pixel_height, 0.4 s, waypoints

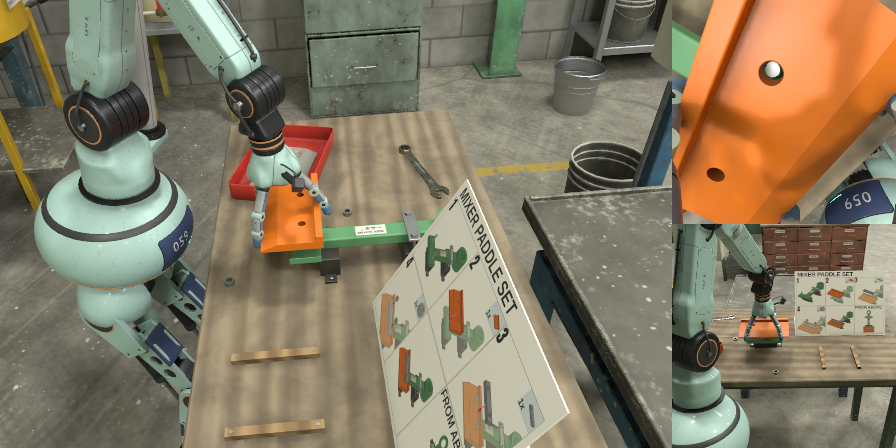R -129 660 868, 8 100 2, -99 8 -8, 142, tips 0 -82 147, 68 48 145, -69 48 146. Base. Camera 783, -3 62 78, 100 4 0

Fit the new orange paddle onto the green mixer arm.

R283218113500500500493t500526507i494479505m505479505
